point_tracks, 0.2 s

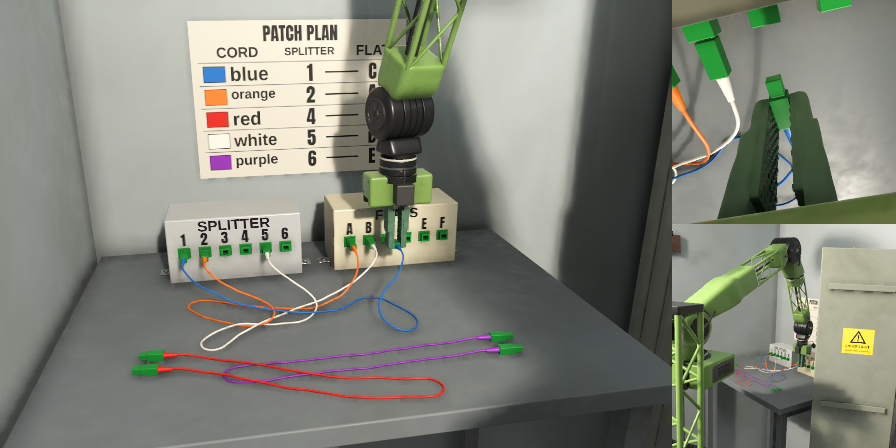R 106 44 1062, 1 95 32, 97 -8 21, 11. Base. Camera 444, -1 -95 -32
0: (396.3, 182.6, 1.024)
1: (386.3, 248.7, 1.059)
2: (402.7, 247.2, 1.065)
base: (0.000, 0.000, 0.000)

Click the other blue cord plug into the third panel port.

0: (394.6, 186.0, 1.037)
1: (387.5, 250.6, 1.074)
2: (398.2, 249.8, 1.078)
